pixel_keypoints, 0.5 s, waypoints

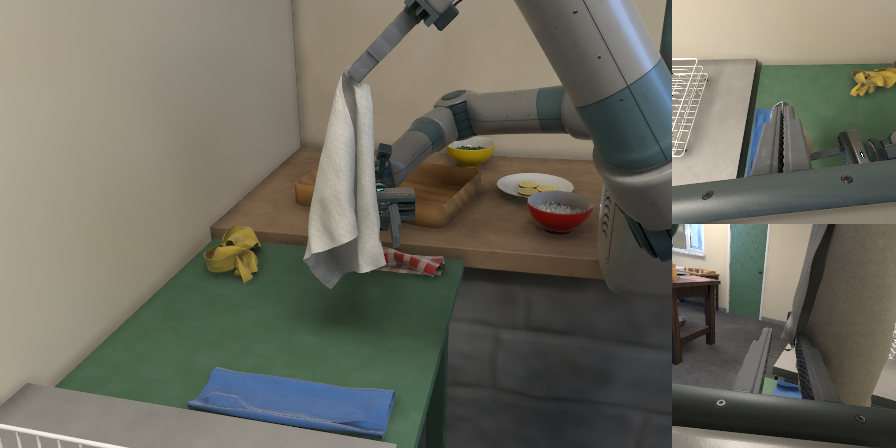R 76 25 1118, -1 42 -91, -100 3 3, 30. L 33 -224 1004, -68 65 36, 11 -39 91, 2. Base. Camera 694, -4 -92 -39

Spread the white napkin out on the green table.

R538480492562523493531526490 L580179500522269498521273502 B500500500
